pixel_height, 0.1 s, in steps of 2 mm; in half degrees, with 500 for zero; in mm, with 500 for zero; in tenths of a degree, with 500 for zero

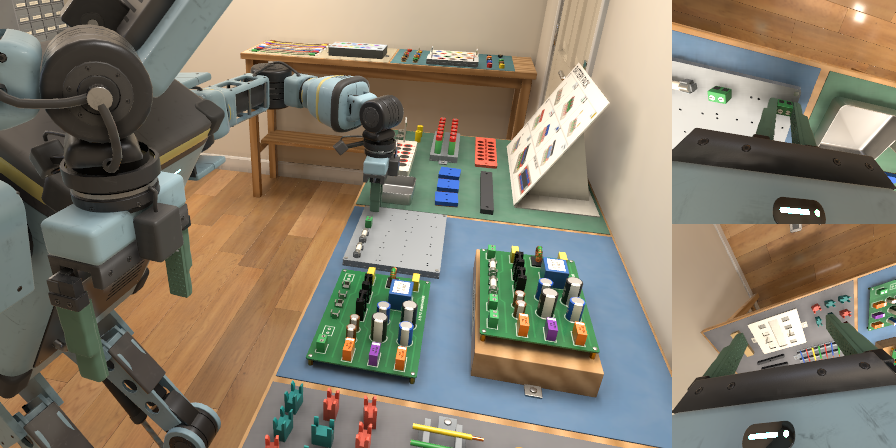R -166 305 385, 0 100 0, 33 0 94, 110. L 101 543 1114, 0 100 0, 23 0 97, 20. Base. Camera 1423, 1 47 88, 100 -2 0

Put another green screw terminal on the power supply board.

R140319559 L375203440500500500494 B500500500
